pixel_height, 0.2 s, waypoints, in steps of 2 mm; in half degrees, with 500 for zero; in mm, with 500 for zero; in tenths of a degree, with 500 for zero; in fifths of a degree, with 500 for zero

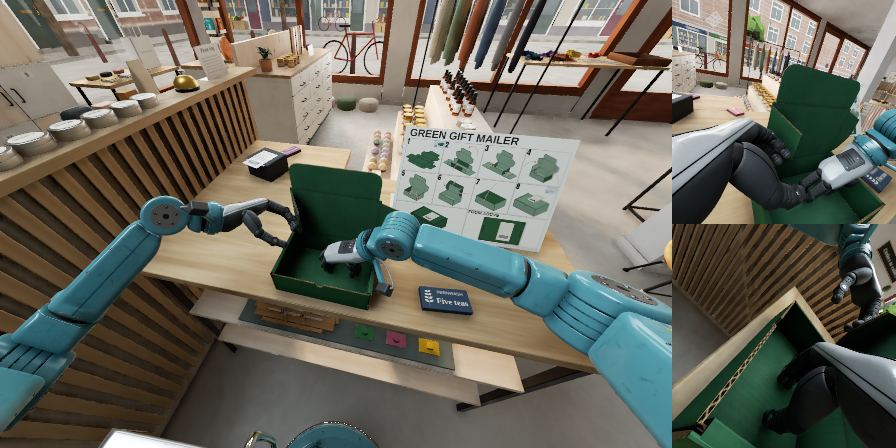R 13 489 322, 4 98 17, -95 -2 32, 41, tips 15 18 125, 21 74 126, 4 75 126. L -108 368 341, 78 57 -25, -31 0 -95, 41, tips 15 -19 125, 22 -73 125, 4 -75 125. Base. Head 8 45. Camera 1328, 0 70 71, 100 0 0

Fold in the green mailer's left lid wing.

R342275410499500498485t503508499i500496499m500500500 L296231480499481500501t500500500i500499500 B500500500
